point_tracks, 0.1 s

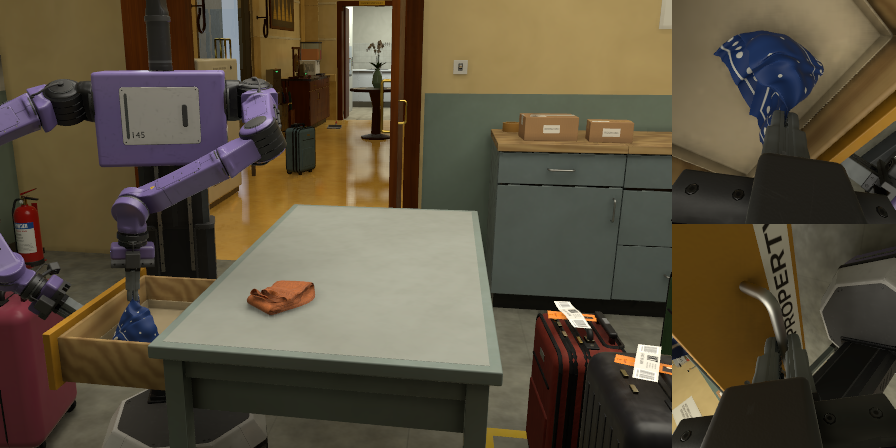R -618 233 1593, 77 58 28, -64 71 30, 10. L -476 165 1515, -8 97 24, -95 0 -31, 2. Base. Camera 682, 0 -97 -26
0: (40.3, 291.0, 1.559)
1: (87.1, 313.7, 1.589)
2: (80.7, 321.7, 1.598)
10: (131.7, 244.4, 1.487)
11: (126.7, 293.8, 1.512)
12: (136.5, 293.4, 1.519)
base: (0.000, 0.000, 0.000)

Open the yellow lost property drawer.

0: (38.9, 292.3, 1.563)
1: (84.3, 316.8, 1.595)
2: (79.9, 322.0, 1.601)
10: (128.3, 251.7, 1.479)
11: (124.4, 301.2, 1.505)
12: (133.4, 300.9, 1.511)
